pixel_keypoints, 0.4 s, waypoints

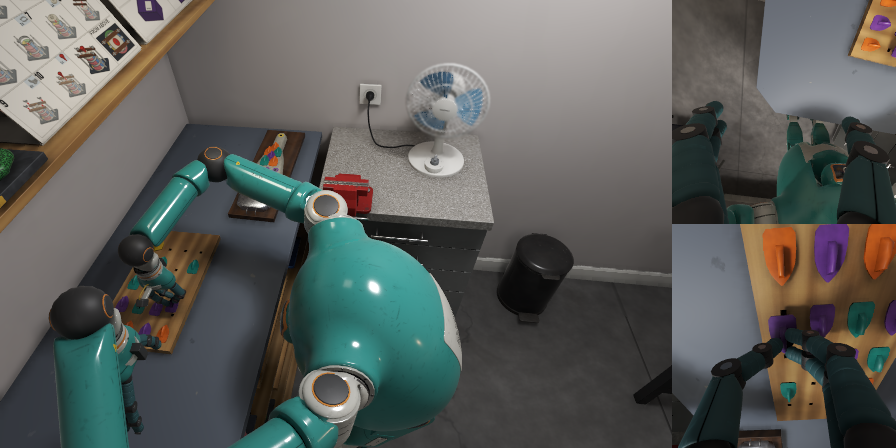R -443 201 1111, 2 60 80, -99 -10 10, 2, tips 0 -10 146, 12 9 147, -12 9 147. L -341 281 732, 2 69 73, -2 -73 69, 126, tips 0 75 145, 12 -74 147, -12 -74 147. Base. Camera 1002, -2 -69 -73

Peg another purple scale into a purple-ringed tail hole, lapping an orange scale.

R327529504345566504341566504t500504499i500497498m500498499 L281688500320677500295800500 B500500500
